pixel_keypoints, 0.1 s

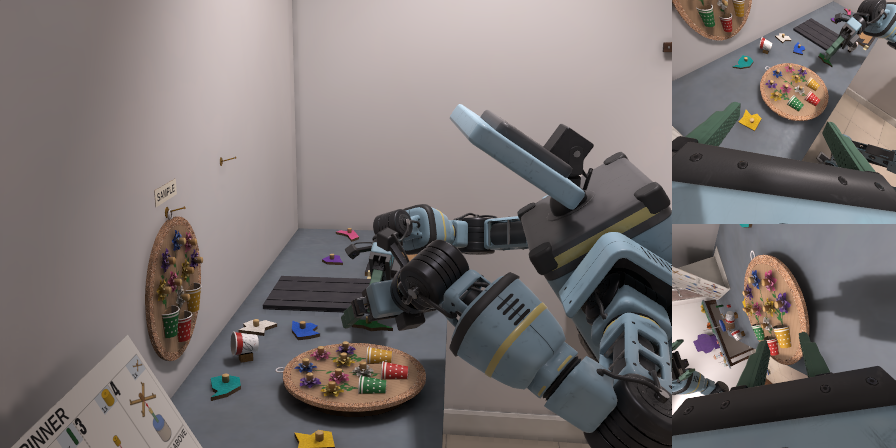R 80 171 1685, -25 80 -55, 9 58 81, 40. L 74 143 1214, -28 37 89, 93 -11 34, 110. Base. Camera 1506, -1 -97 -26

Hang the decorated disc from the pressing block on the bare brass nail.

R545571504534626501537647500 L573602500 B500500500
